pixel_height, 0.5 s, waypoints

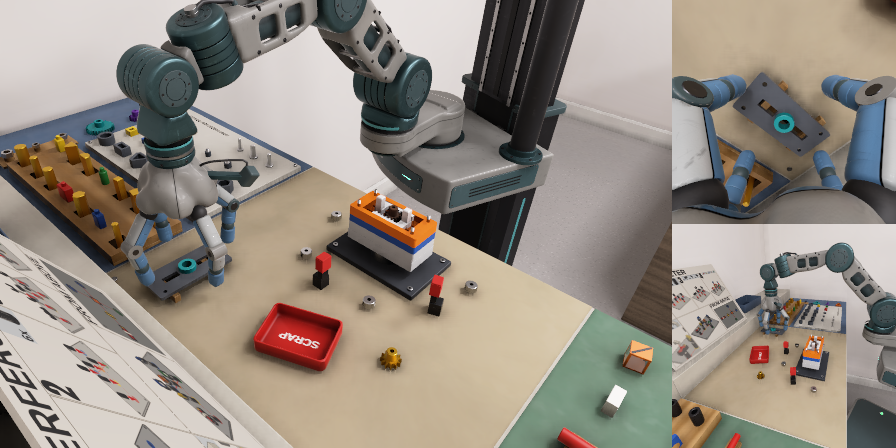R -200 490 578, 0 100 0, -70 0 -71, 114, tips 0 -66 158, 66 0 157, 0 67 157, -66 0 158. Base. Camera 537, 2 60 80, 100 -3 0

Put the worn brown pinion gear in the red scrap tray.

R248227084500526500457t500523500i477500500m500478500r522500500 B500500500
